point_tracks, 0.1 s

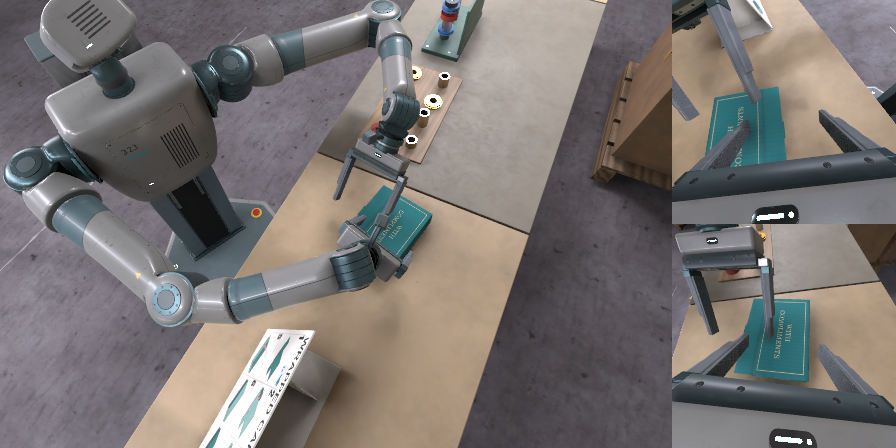R 115 34 984, 33 -17 93, 78 61 -16, 128. L 59 -39 1060, -34 83 43, -78 -51 36, 127. Base. Camera 1855, -4 -47 -88
0: (371.0, 248.8, 0.873)
1: (358.9, 218.3, 0.997)
2: (408.9, 256.7, 0.972)
10: (376.4, 165.1, 1.008)
11: (335.3, 193.4, 1.086)
12: (382.1, 222.2, 1.033)
base: (0.000, 0.000, 0.000)

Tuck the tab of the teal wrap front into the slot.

0: (370.8, 250.6, 0.882)
1: (358.3, 220.2, 1.006)
2: (408.1, 257.9, 0.982)
10: (377.2, 167.3, 1.012)
11: (335.3, 194.2, 1.089)
12: (382.1, 223.9, 1.041)
